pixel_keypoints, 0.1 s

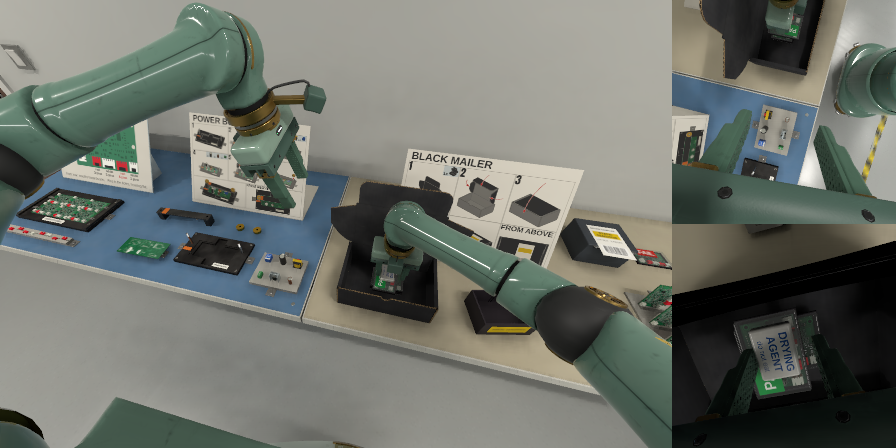R 143 127 687, 2 62 78, 97 17 -16, 52. L -71 -65 450, 27 60 75, -23 80 -56, 60. Base. Camera 633, 0 -70 -72

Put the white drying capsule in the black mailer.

R563525462539561469570570466 L453348561 B500500500
